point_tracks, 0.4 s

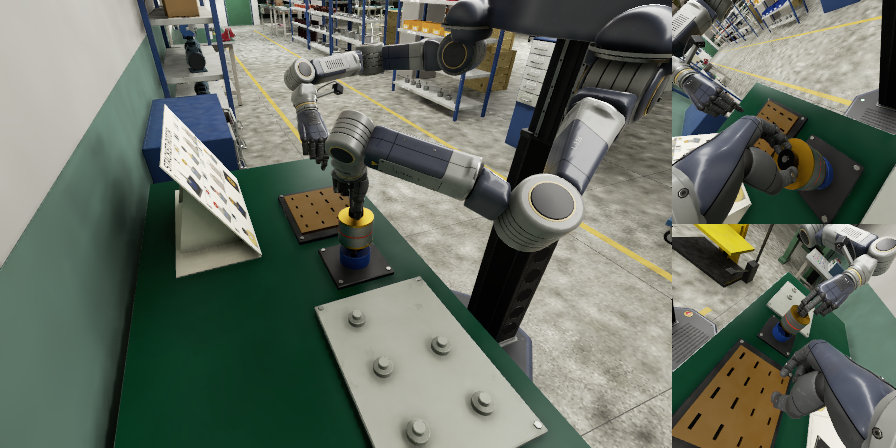R -42 -172 956, 1 82 57, 35 53 -77, 14, tips 15 27 124, 15 67 125, 6 43 74, -10 40 66, -21 39 59. L 46 -33 767, 2 82 57, -5 57 -82, 25, tips 17 -27 124, 23 -67 125, 6 -68 125, -10 -41 57, -22 -41 51. Base. Camera 564, -1 -82 -58
0: (318.1, 118.6, 0.887)
1: (317.9, 159.0, 0.969)
2: (321.7, 163.8, 0.943)
3: (0.015, 0.027, 0.124)
4: (0.015, 0.067, 0.125)
5: (0.006, 0.043, 0.074)
6: (-0.010, 0.040, 0.066)
7: (-0.021, 0.039, 0.059)
10: (356.8, 158.1, 0.699)
11: (355.7, 213.6, 0.748)
12: (355.7, 202.8, 0.785)
13: (0.017, -0.027, 0.124)
14: (0.023, -0.067, 0.125)
15: (0.006, -0.068, 0.125)
16: (-0.010, -0.041, 0.057)
17: (-0.022, -0.041, 0.051)
base: (0.000, 0.000, 0.000)

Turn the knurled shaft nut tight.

0: (317.6, 118.8, 0.888)
1: (317.5, 159.2, 0.970)
2: (321.3, 163.9, 0.944)
5: (0.006, 0.044, 0.074)
7: (-0.021, 0.040, 0.059)
10: (355.8, 158.1, 0.699)
11: (348.8, 213.2, 0.751)
12: (360.1, 202.3, 0.786)
13: (0.017, -0.023, 0.124)
14: (0.023, -0.070, 0.125)
15: (0.006, -0.071, 0.125)
17: (-0.021, -0.040, 0.052)
